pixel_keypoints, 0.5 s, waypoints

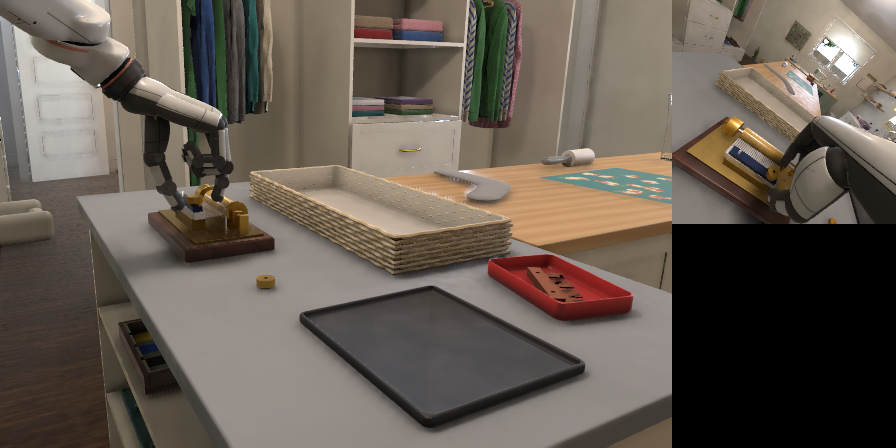R -219 -46 918, 9 95 31, 86 -23 45, 25, tips 22 34 177, 22 99 178, 9 62 106, -14 57 94, -30 56 85. Camera 287, 2 -97 -26

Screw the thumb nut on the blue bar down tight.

R356341521346457506373451519t500500500i500500500m500500500r500500500l500500499
